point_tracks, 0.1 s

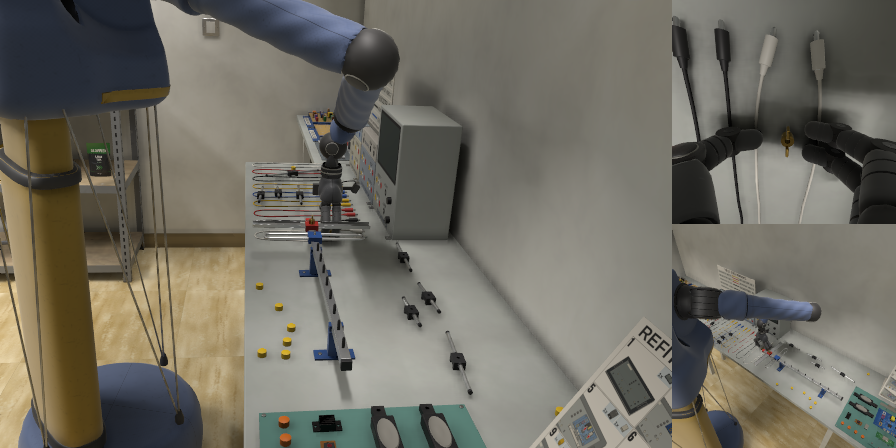R -26 30 1759, -7 93 36, 14 37 -92, 47, tips 0 -36 159, 15 33 160, -15 33 160. Base. Camera 676, 6 -93 -37
0: (328.8, 194.2, 1.715)
1: (324.6, 228.9, 1.790)
2: (327.5, 237.7, 1.728)
3: (0.000, -0.036, 0.159)
4: (0.015, 0.033, 0.160)
5: (-0.015, 0.033, 0.160)
base: (0.000, 0.000, 0.000)

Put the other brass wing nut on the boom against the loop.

0: (328.7, 192.9, 1.714)
1: (324.7, 228.4, 1.783)
2: (327.2, 236.0, 1.729)
3: (0.000, -0.034, 0.159)
4: (0.015, 0.026, 0.160)
5: (-0.015, 0.027, 0.160)
